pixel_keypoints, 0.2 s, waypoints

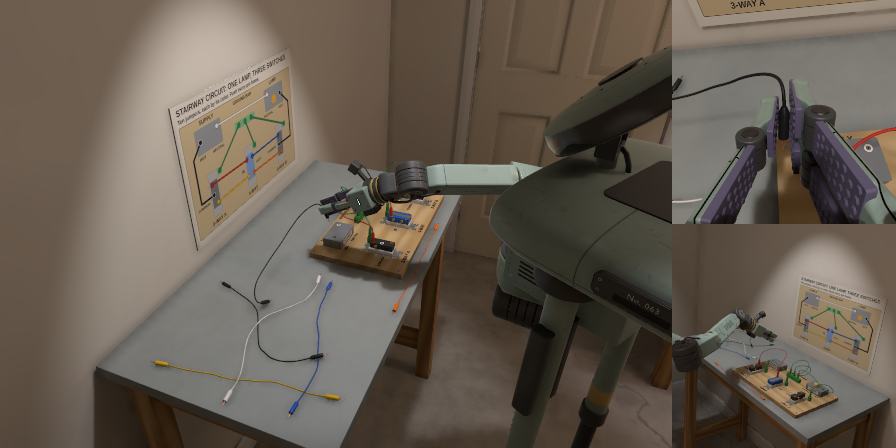R -21 -41 1306, -77 23 59, 47 -43 77, 7. Base. Camera 823, -2 -84 -54

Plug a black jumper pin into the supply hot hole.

R531472527492485533496481528
